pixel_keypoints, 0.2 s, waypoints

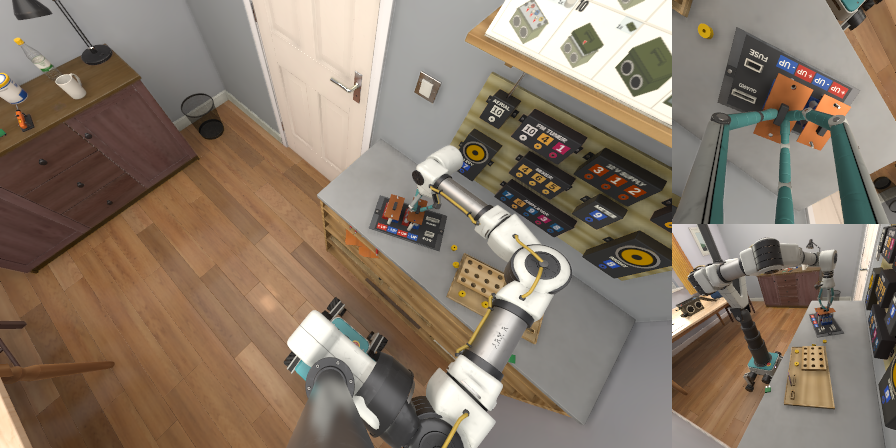R 317 -64 1041, 0 40 92, -90 -39 17, 7, tips 0 -17 199, 8 3 198, -3 4 199. Base. Camera 1045, 0 -40 -92

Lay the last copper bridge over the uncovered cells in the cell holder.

R588453510581477509577474507t500516495i494492497m510482493 B500500500
